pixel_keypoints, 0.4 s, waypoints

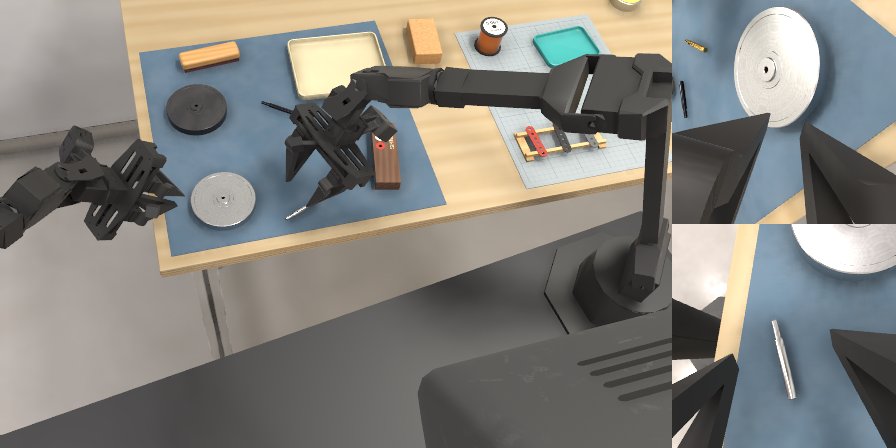R -50 -54 1055, -45 65 61, -58 -73 35, 52. L -239 -40 1022, 50 3 86, -60 73 32, 19. Camera 940, 7 -51 -86

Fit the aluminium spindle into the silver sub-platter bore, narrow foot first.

R503362502479471503455425501 L278453506333476506347446507
